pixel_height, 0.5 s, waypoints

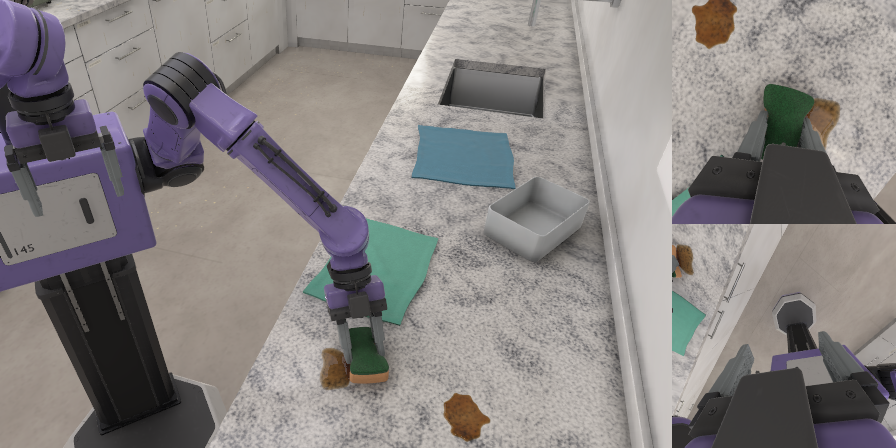R -355 408 595, 0 100 0, -89 0 -46, 94. L 49 720 577, 16 89 -43, -98 8 -20, 45. Camera 744, 0 61 79, 100 0 0

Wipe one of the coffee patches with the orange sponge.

R076193336 L311360021500500501497
